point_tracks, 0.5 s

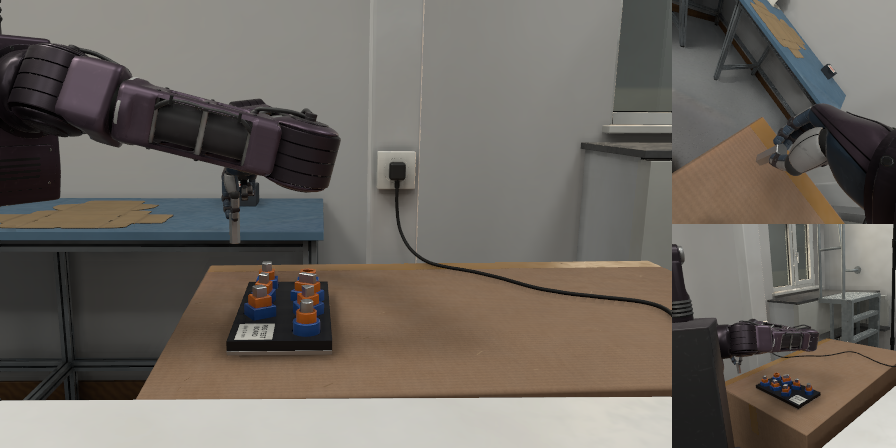R -192 -19 1118, 0 98 19, -33 -18 93, 12, tips 13 26 105, 20 50 105, 5 51 105, -8 35 50, -18 33 45. Base. Camera 321, 1 -98 -19
0: (230.7, 148.3, 1.096)
1: (234.0, 214.2, 1.104)
2: (231.0, 211.4, 1.133)
3: (0.013, 0.026, 0.105)
4: (0.020, 0.050, 0.105)
5: (0.005, 0.051, 0.105)
6: (-0.008, 0.035, 0.050)
7: (-0.018, 0.033, 0.045)
base: (0.000, 0.000, 0.000)

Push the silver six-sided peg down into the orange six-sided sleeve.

0: (281.8, 144.6, 1.020)
1: (284.7, 214.7, 1.034)
2: (280.2, 212.9, 1.052)
3: (0.012, 0.030, 0.104)
4: (0.020, 0.048, 0.104)
5: (0.005, 0.047, 0.104)
6: (-0.009, 0.036, 0.049)
7: (-0.018, 0.034, 0.044)
